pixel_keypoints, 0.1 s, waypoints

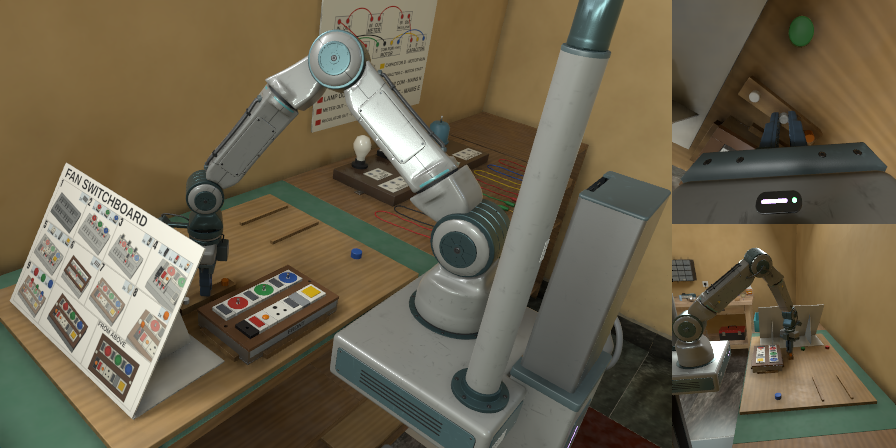R -273 133 1176, -10 87 48, -5 -49 87, 12. Base. Camera 1578, 10 -87 -48

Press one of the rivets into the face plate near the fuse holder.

R370504488370584493371575484 B500500500
